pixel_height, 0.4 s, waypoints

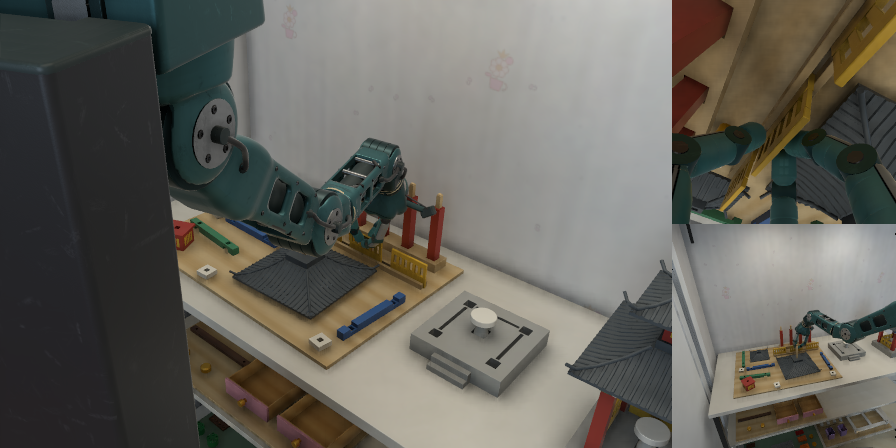R 73 669 1119, -25 94 23, -69 0 -73, 11, tips 0 -24 152, 8 4 153, -8 5 153. Base. Camera 732, 1 50 87, 100 -2 0

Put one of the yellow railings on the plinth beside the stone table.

R364236063500500500494t500505500i496498499m504498499
